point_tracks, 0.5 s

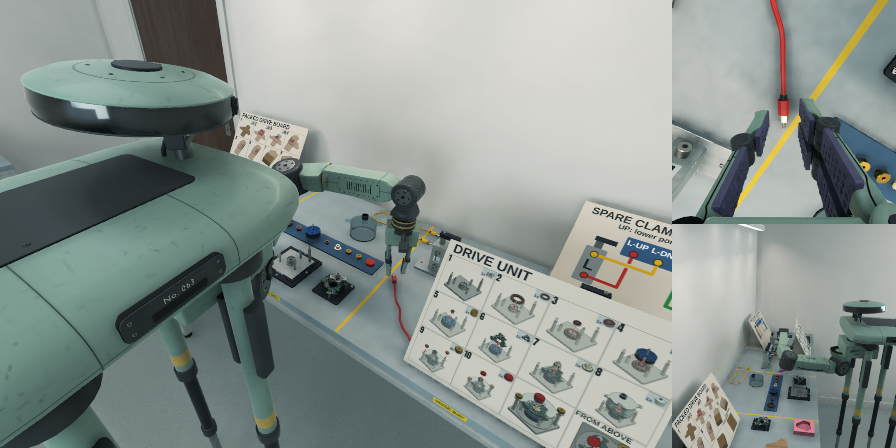R 175 124 955, -2 83 55, -99 -8 8, 30. Base. Camera 681, 2 -84 -55
0: (400.7, 232.0, 0.888)
1: (403.8, 266.6, 0.953)
2: (386.5, 265.1, 0.956)
base: (0.000, 0.000, 0.000)

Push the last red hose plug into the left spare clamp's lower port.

0: (399.2, 244.2, 0.904)
1: (402.3, 277.4, 0.969)
2: (385.4, 275.9, 0.973)
